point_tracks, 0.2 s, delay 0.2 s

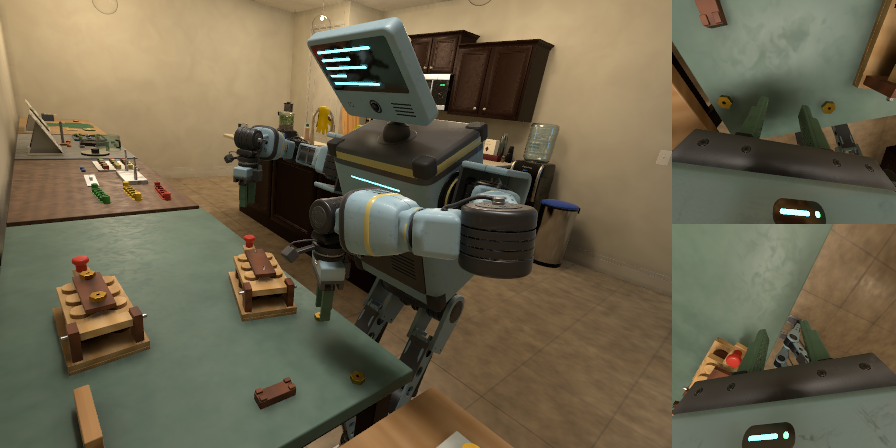R -300 -76 1223, -10 94 31, 25 -28 93, 45. L -28 179 772, -11 94 31, -21 -33 92, 44. Base. Camera 512, 10 -94 -31
0: (247.2, 165.3, 1.186)
1: (241.7, 202.7, 1.193)
2: (250.9, 198.4, 1.254)
10: (327.4, 255.4, 0.734)
11: (319.2, 299.1, 0.801)
12: (324.6, 315.3, 0.742)
base: (0.000, 0.000, 0.000)

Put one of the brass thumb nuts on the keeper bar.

0: (247.2, 165.3, 1.186)
1: (241.7, 202.7, 1.193)
2: (251.0, 198.4, 1.254)
10: (357.7, 288.1, 0.673)
11: (339.8, 333.8, 0.733)
12: (361.4, 351.3, 0.688)
